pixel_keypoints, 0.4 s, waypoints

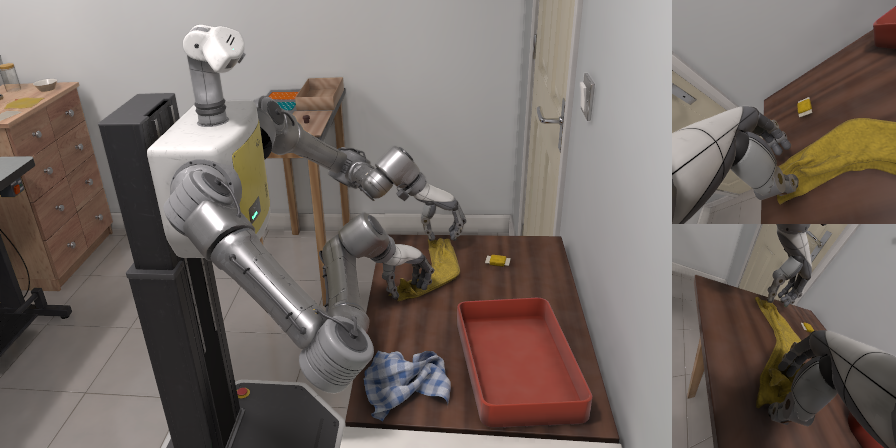R 166 150 1553, 14 85 50, 83 -37 41, 50, tips 13 17 134, 25 84 135, 7 84 136, -11 84 131. L 278 28 1698, 10 88 47, -99 10 3, 39, tips 14 -23 134, 25 -78 135, 7 -79 135, -11 -79 132. Base. Camera 1681, -8 -88 -47

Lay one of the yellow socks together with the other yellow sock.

R564532502561601504577588499t501506500i500493501m500492500r500493500 L598414519586477519612474518t499506500i500494500m500494500r500494500 B500500500
